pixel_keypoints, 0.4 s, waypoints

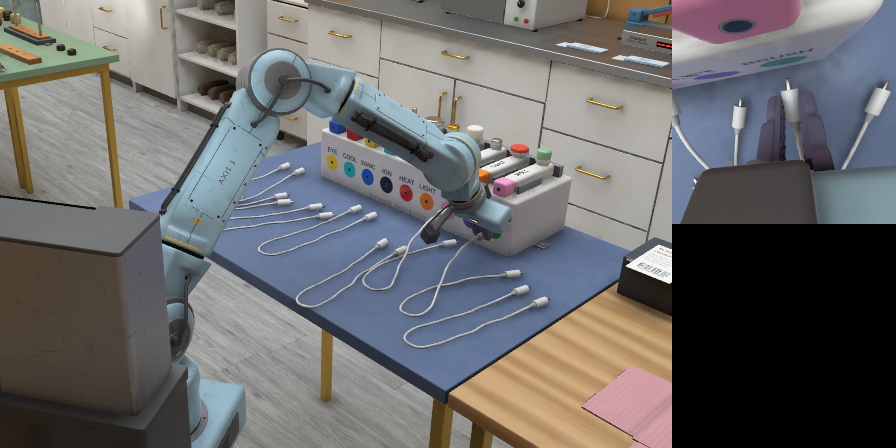R 263 11 1470, 37 60 71, 69 33 -64, 12. Camera 706, 2 -90 -44

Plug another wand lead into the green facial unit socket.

R626445502638503499647509504
